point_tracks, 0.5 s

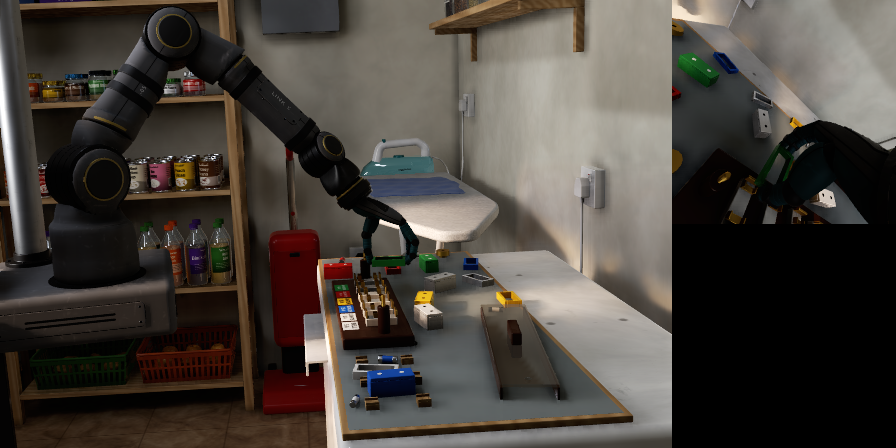R 93 60 1387, 6 98 18, 99 -3 -13, 52, tips 13 8 104, 20 72 105, 6 72 105. Base. Camera 399, -4 -98 -18
0: (384.6, 189.4, 1.365)
1: (367.2, 257.5, 1.392)
2: (408.2, 256.3, 1.383)
3: (0.013, 0.008, 0.104)
4: (0.020, 0.072, 0.105)
5: (0.006, 0.072, 0.105)
base: (0.000, 0.000, 0.000)

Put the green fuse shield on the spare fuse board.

0: (362.4, 194.8, 1.376)
1: (348.9, 262.5, 1.398)
2: (381.1, 260.7, 1.400)
3: (0.015, 0.036, 0.099)
4: (0.019, 0.058, 0.105)
5: (0.005, 0.057, 0.102)
